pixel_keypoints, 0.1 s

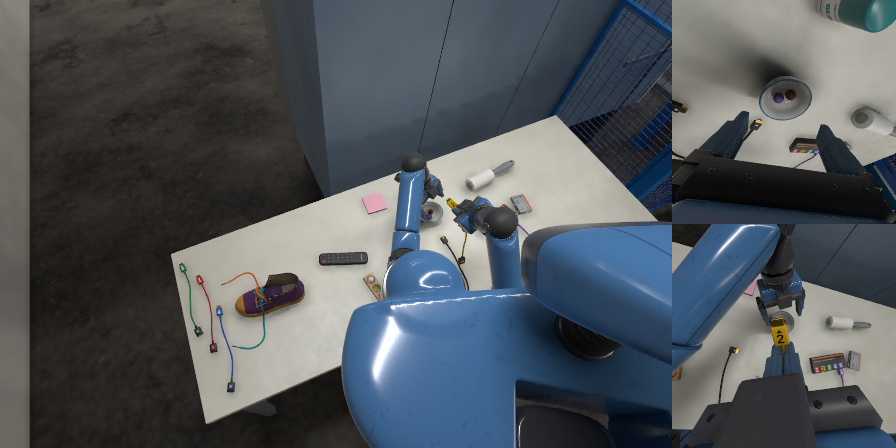R 364 -39 1122, -13 -16 98, 72 -70 -2, 6. L 338 -69 1345, 43 52 74, 63 -76 16, 94. Base. Camera 1250, -4 -49 -87

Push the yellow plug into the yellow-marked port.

R659490498637482498641476497 L596431510613450506595482498 B500500500
